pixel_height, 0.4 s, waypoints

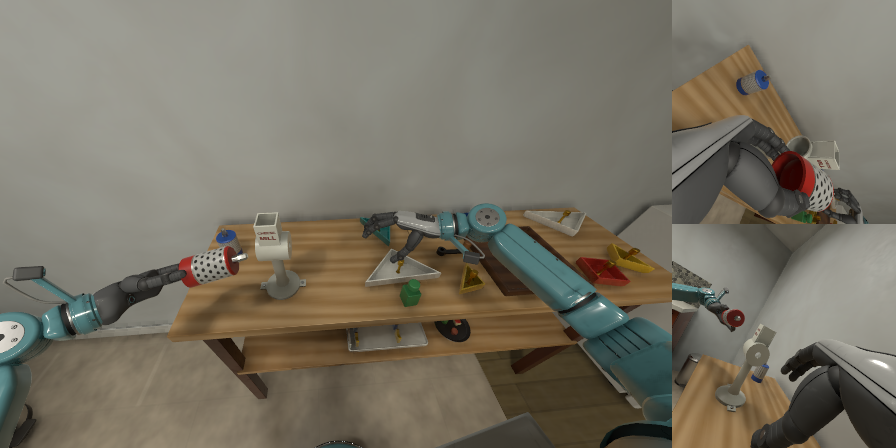R 110 398 378, -63 78 -3, -73 -57 38, 79, tips 15 0 124, 21 93 125, 4 94 125. L -288 356 271, 96 -15 25, 10 -62 -77, 51, tips 15 -14 125, 22 -79 125, 5 -81 125. Base. Head -14 41. Camera 583, 0 66 75, 100 0 0

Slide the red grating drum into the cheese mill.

R409241143474545462501t500499500i500500500m500500500 L176255214520512516485t504463490i499524495m501514497 B500500500
